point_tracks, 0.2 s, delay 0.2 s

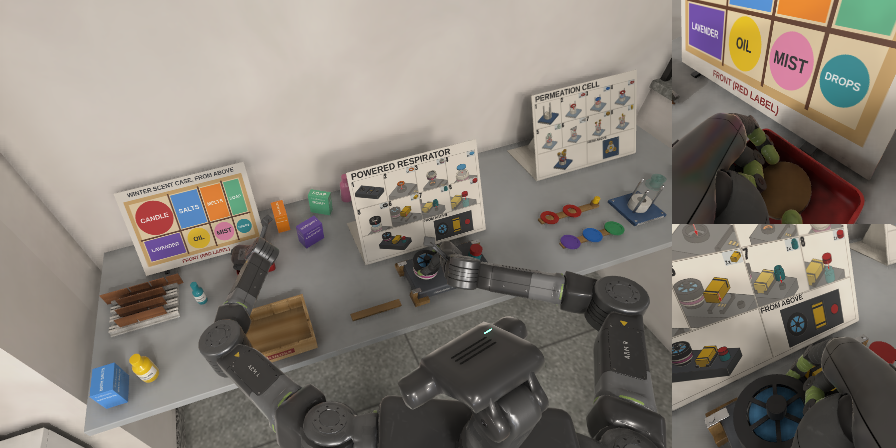R 263 107 1175, -41 37 84, 54 -64 55, 48, tips 15 3 124, 15 87 122, 6 45 63, -11 43 56, -22 42 51. L -268 109 1339, 17 28 94, 97 10 -21, 29, tips 16 -17 107, 16 -77 108, 6 -45 65, -10 -42 59, -22 -41 53. Base. Camera 1053, -8 -67 -74
0: (454.3, 247.1, 1.075)
1: (421.9, 268.9, 1.157)
2: (431.9, 252.5, 1.194)
3: (0.015, 0.003, 0.124)
4: (0.015, 0.087, 0.122)
5: (0.006, 0.045, 0.063)
6: (-0.011, 0.043, 0.056)
7: (-0.022, 0.042, 0.051)
10: (238.4, 248.4, 1.226)
11: (259.9, 257.5, 1.334)
12: (245.9, 255.7, 1.344)
13: (0.016, -0.017, 0.107)
14: (0.016, -0.077, 0.108)
15: (0.006, -0.045, 0.065)
16: (-0.010, -0.042, 0.059)
17: (-0.022, -0.041, 0.053)
base: (0.000, 0.000, 0.000)

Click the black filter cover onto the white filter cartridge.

0: (454.4, 247.1, 1.074)
1: (423.1, 266.9, 1.160)
2: (430.9, 254.1, 1.189)
3: (0.015, 0.015, 0.124)
4: (0.016, 0.076, 0.122)
6: (-0.011, 0.043, 0.055)
7: (-0.021, 0.042, 0.051)
10: (238.8, 249.5, 1.230)
11: (257.9, 258.1, 1.340)
12: (248.4, 256.8, 1.347)
13: (0.016, -0.019, 0.106)
14: (0.016, -0.075, 0.107)
16: (-0.011, -0.042, 0.058)
17: (-0.021, -0.040, 0.053)
